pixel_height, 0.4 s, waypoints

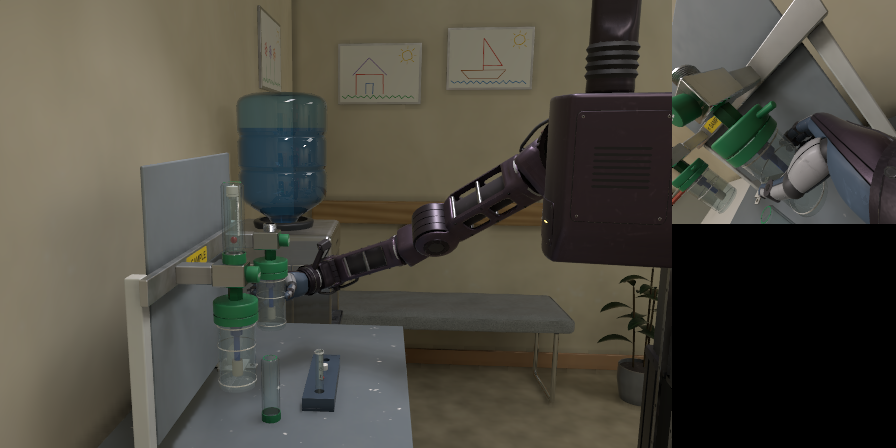R -130 320 1079, -13 10 -99, -99 0 13, 51, tips 14 4 105, 17 67 105, 4 68 105, -11 68 102, -23 65 92. Base. Camera 519, 0 16 99, 100 0 0

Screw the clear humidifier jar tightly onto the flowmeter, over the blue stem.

R274288202500509500509t500494500i500507500m500507500r500507500l500506500 B500500499
